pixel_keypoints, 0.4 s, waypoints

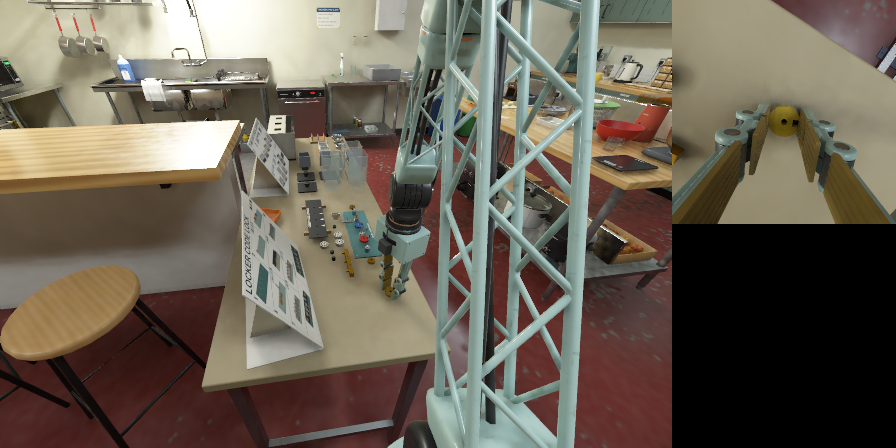R 169 194 836, 0 81 59, 51 51 -69, 34. Base. Head -31 36. Camera 680, 0 -81 -59

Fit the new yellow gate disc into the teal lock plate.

R556517500548560485554565516 B500500500
